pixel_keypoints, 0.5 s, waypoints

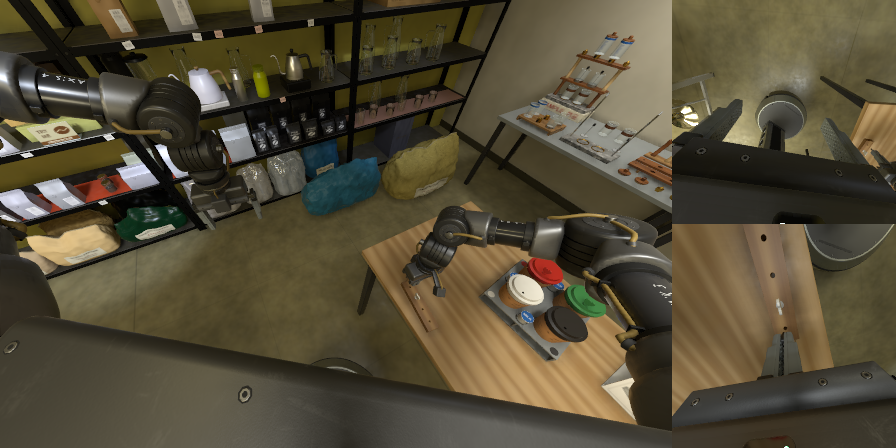R 262 191 744, 0 60 80, -94 27 -20, 3. L -265 -14 594, 0 60 80, 95 -24 18, 110. Base. Camera 776, 0 -61 -80

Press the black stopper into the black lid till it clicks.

R633566392615590405612594407 L381441499
